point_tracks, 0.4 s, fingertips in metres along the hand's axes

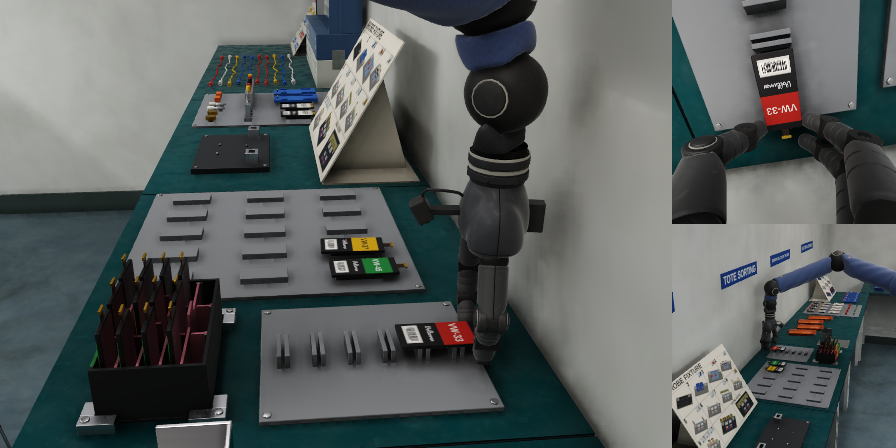R 162 115 730, 1 91 41, 13 -41 90, 42, tips 0 -33 177, 15 32 178, -15 31 178. Camera 416, 0 -92 -39
0: (491.0, 228.4, 0.681)
1: (483.4, 342.7, 0.702)
2: (479.2, 312.0, 0.758)
3 thumb: (0.000, -0.033, 0.177)
4 index: (0.015, 0.032, 0.178)
5 middle: (-0.015, 0.031, 0.178)

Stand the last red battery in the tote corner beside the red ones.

0: (489.4, 222.9, 0.678)
1: (481.3, 333.2, 0.708)
2: (478.3, 311.3, 0.748)
3 thumb: (0.000, -0.029, 0.176)
4 index: (0.015, 0.027, 0.177)
5 middle: (-0.015, 0.028, 0.178)
